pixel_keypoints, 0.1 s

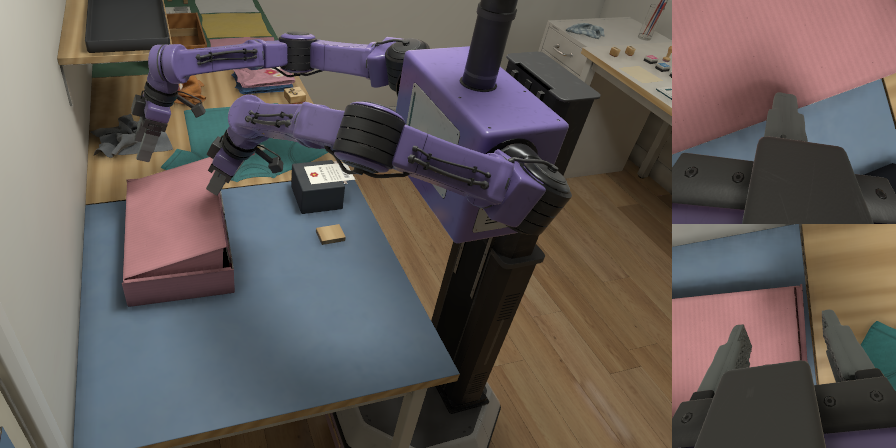R -439 -177 1280, -44 76 48, -32 -63 71, 71. L -262 -80 1216, -49 58 65, 26 -61 75, 0. Base. Camera 896, 7 -76 -64

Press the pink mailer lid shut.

R337305521324387522320358517 L395391499376442499372450499 B500500500
